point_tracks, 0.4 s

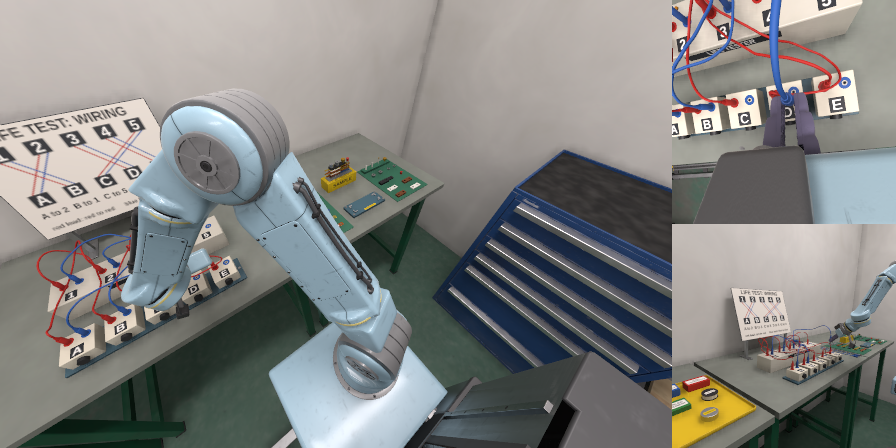R -402 113 575, -43 4 90, 81 -43 40, 11. Base. Camera 1497, 0 -67 -74
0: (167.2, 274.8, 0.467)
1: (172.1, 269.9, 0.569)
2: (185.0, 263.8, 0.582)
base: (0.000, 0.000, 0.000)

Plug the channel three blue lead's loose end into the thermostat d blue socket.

0: (172.9, 274.6, 0.502)
1: (178.7, 269.0, 0.606)
2: (186.6, 265.3, 0.614)
